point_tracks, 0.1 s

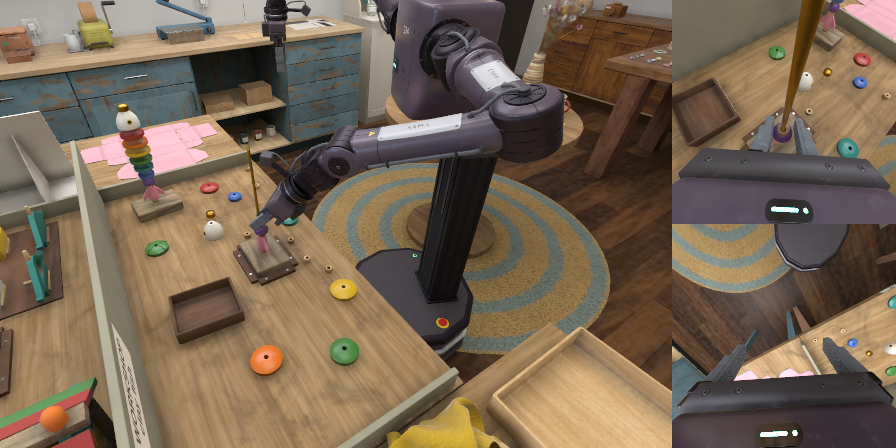R -174 -504 1162, -1 79 62, 12 61 -78, 110. L -173 -10 834, -69 45 56, 23 -60 77, 28. Camera 626, 0 -79 -61
0: (275.8, 18.5, 1.088)
1: (279.1, 56.2, 1.212)
2: (279.4, 67.7, 1.111)
10: (291.3, 191.8, 0.767)
11: (262.0, 212.4, 0.853)
12: (253.7, 225.1, 0.816)

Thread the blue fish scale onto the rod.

0: (275.8, 18.5, 1.088)
1: (279.1, 56.2, 1.212)
2: (279.4, 67.8, 1.111)
10: (294.1, 191.1, 0.764)
11: (264.4, 211.9, 0.850)
12: (256.2, 224.6, 0.813)
